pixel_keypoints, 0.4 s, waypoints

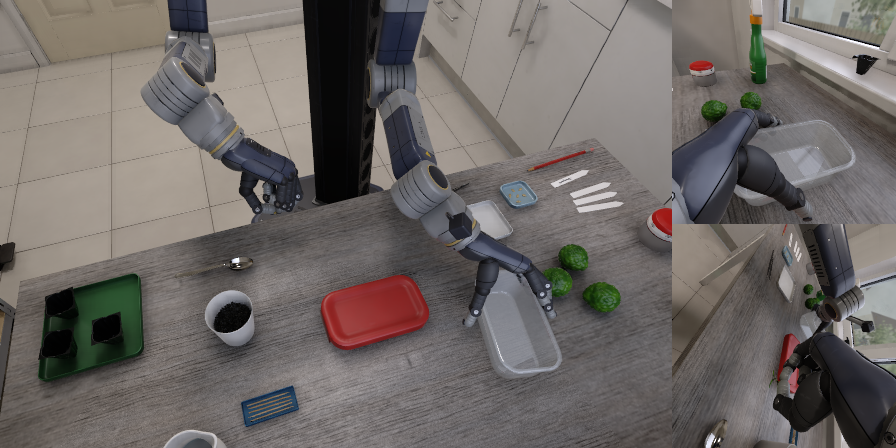R -96 -13 688, 5 89 46, 99 -8 6, 0, tips 18 38 106, 20 52 108, 6 45 62, -10 42 56, -22 42 51. L 264 140 649, 12 97 19, -99 12 3, 96, tips 16 13 122, 21 -110 123, 4 -104 125, -13 -102 121, -28 -101 104. Camera 649, -1 -60 -80

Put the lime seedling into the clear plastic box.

R429375504432486493444484493t501503498i501497498m500499501r500500500l500500500 L666522501634639501705627502t499490503i499507503m500500500r500502501
